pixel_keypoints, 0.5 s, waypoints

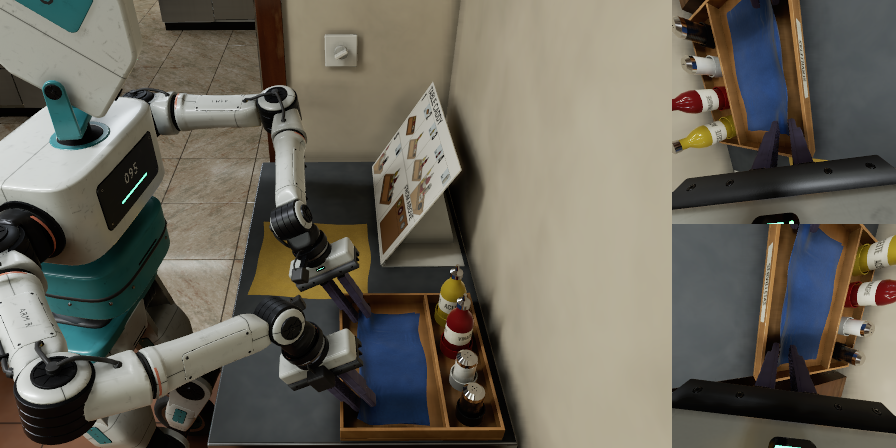R 47 306 986, 51 63 58, 86 -40 -31, 18. L 48 179 1146, 50 72 48, -86 39 31, 18. Base. Camera 885, -1 -79 -62

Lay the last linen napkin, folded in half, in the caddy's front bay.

R474673463501733467521723466 L479535470502604472519593472 B500500500
